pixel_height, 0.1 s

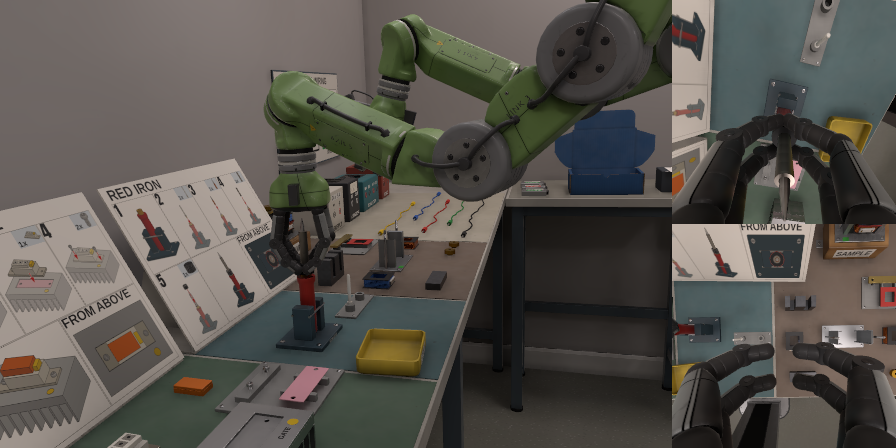R 61 146 1121, -28 95 10, 33 0 95, 17, tips 18 -17 131, 18 16 130, -18 16 130, -18 -16 130. L -65 255 895, 0 100 -1, 99 0 -14, 0, tips 19 5 145, 18 -6 145, -18 -8 145, -18 7 145. Base. Camera 382, -1 21 98, 100 6 0

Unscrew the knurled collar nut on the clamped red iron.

R371172237500500500501t500500500i500501500m500501500r500499500 L304262129500543500519t499514502i500488502m500490502r500511502 B500500500
